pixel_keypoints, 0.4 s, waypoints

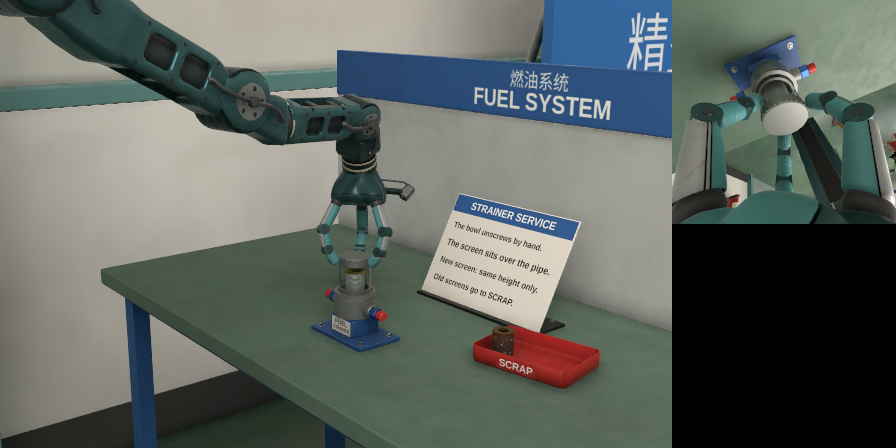R 33 58 1493, -6 100 -3, -19 -4 -98, 56, tips 0 -36 152, 32 18 152, -31 18 152. Base. Camera 567, 0 -97 -25

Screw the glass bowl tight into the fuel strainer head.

R505446495502551497535545503t500494500i504503500m496503500 B500500500
